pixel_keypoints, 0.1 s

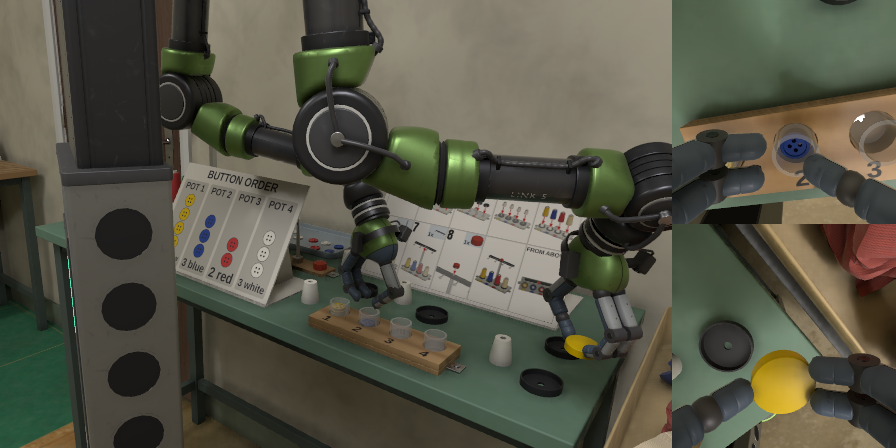R 320 161 708, -2 97 23, 31 23 -92, 33, tips 0 -27 129, 12 23 130, -12 23 130. L 55 135 925, -7 95 31, 60 29 -75, 22, tips 0 20 129, 12 -19 130, -12 -19 130. Base. Camera 429, 3 -96 -27

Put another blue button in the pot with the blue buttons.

R755552500733673490754693510t500505498i500495498m500495497 L529496558531598554516583559t500500500i500500500m500499500 B500500500
